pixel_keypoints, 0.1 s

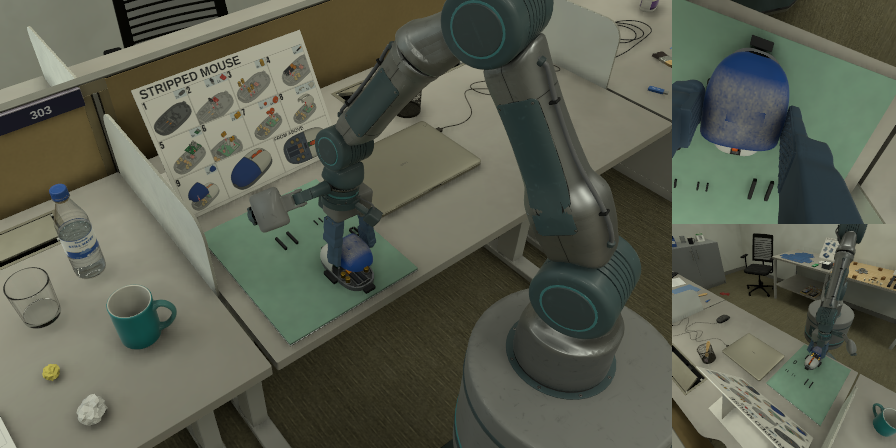R 1 62 1251, -5 79 61, -79 34 -51, 67. Base. Camera 981, -3 -73 -69

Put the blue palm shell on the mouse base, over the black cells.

R504483510517546508483569511 B500500500
